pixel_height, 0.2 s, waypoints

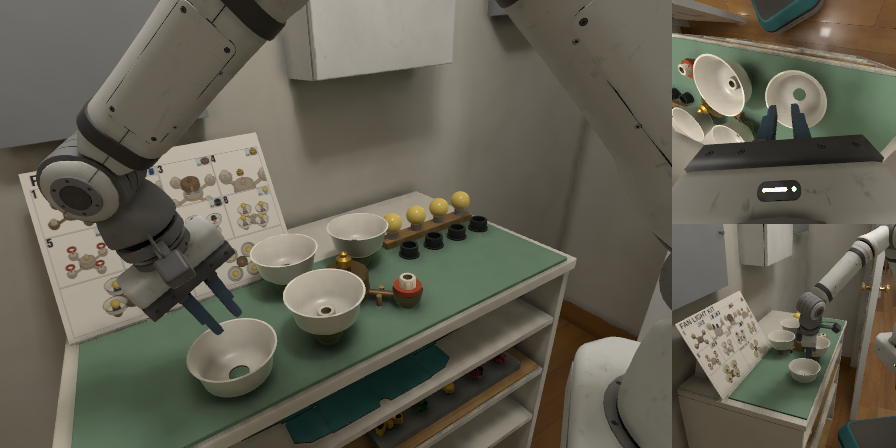R -166 302 388, 27 93 23, -70 36 -62, 20. Base. Camera 429, -3 43 90, 100 7 0

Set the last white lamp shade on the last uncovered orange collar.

R181339113499503499500 B499500499
